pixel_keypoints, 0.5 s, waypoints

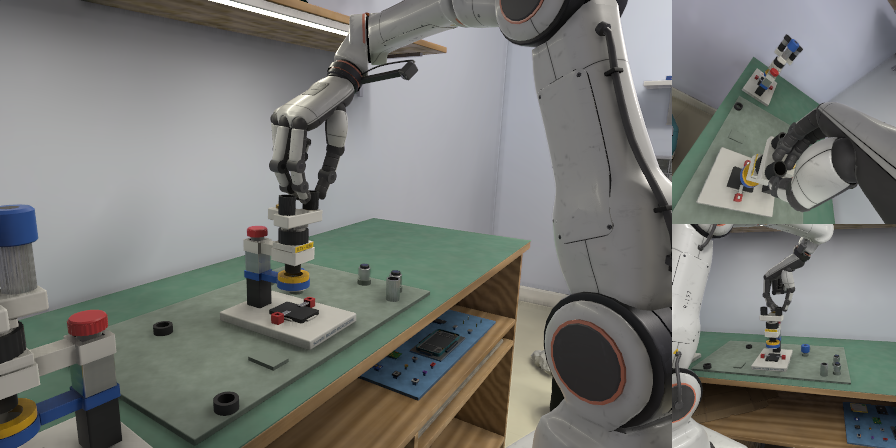R -43 -60 810, -6 97 25, -75 12 -66, 21, tips 21 45 176, 34 89 178, 9 86 178, -14 57 94, -31 56 84. Base. Camera 359, 1 -98 -21

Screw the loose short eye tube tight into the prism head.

R479340499483447482469446517t502509498i499494499m500496499r500501492l501501493 B500500500
